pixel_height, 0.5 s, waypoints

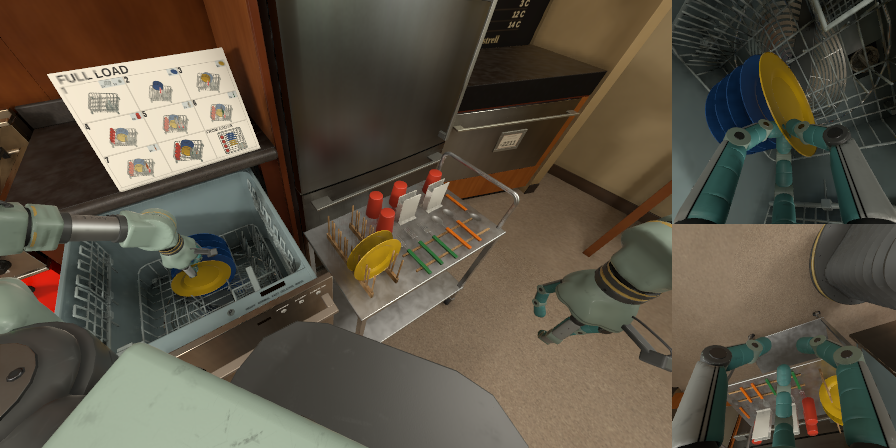R 402 478 177, 0 100 0, -94 0 34, 34, tips 0 -25 146, 22 12 146, -21 12 147. L -433 658 422, -12 97 22, 48 25 -84, 1, tips 0 11 145, 5 -4 144, -6 -4 144. Base. Head 20 48. Camera 919, 0 74 67, 100 0 0

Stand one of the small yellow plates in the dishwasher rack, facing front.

R551324441500501500501t500500500i500500501m500500500 L200273204494500496499t500491495i489507492m511506493 B500500500
